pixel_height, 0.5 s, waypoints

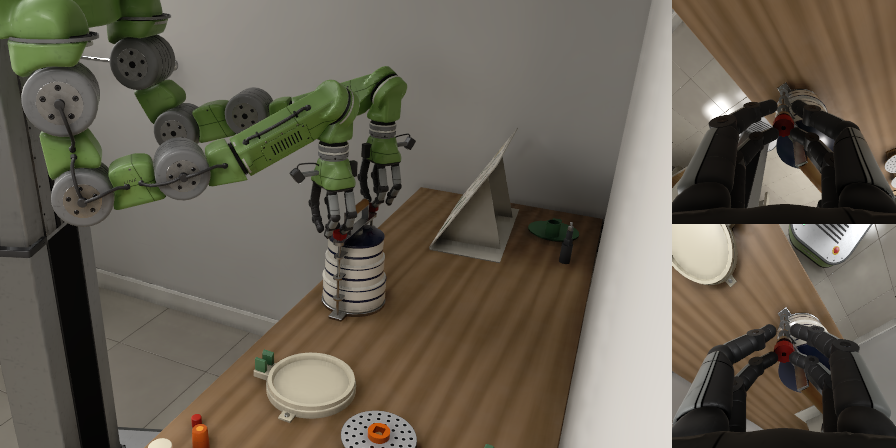R 6 503 1165, 1 100 0, -50 0 87, 15, tips 18 -16 147, 18 15 146, -18 14 146, -18 -15 146. L 112 503 1340, 0 100 0, 50 0 -87, 15, tips 19 15 147, 18 -15 147, -18 -13 146, -18 16 147. Base. Camera 724, 1 39 92, 100 -3 0

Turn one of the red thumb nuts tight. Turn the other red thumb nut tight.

R332225223500515501501t500500500i500500500m500506503r500500500 L379197221500516500499t500501500i500500500m500492503r500500500 B500500500
